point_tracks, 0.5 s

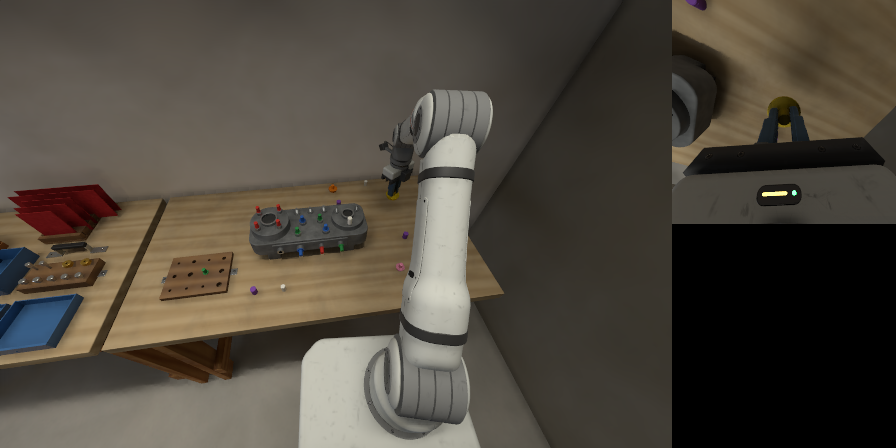R 214 -122 895, 0 65 76, 79 -47 40, 16. Base. Head -3 49. Camera 725, 0 -65 -76
0: (398.4, 163.4, 0.804)
1: (388.7, 192.4, 0.887)
2: (395.4, 188.4, 0.902)
base: (0.000, 0.000, 0.000)
head: (-0.051, 0.862)

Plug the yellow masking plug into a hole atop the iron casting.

0: (366.3, 161.3, 0.751)
1: (360.9, 191.4, 0.838)
2: (365.0, 189.1, 0.846)
